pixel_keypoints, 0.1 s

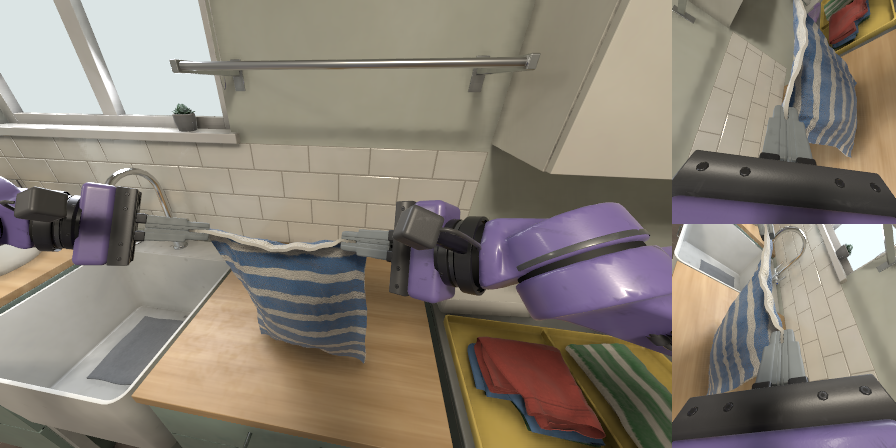R 25 24 320, -70 -3 72, 9 -99 5, 3. L -202 11 357, 83 10 56, -9 100 -4, 3. Base. Head 10 30. Camera 597, 0 -87 -50

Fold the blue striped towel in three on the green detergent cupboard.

R638550388528552414529529420 L239500411361532423363512429 B500500500 E499500
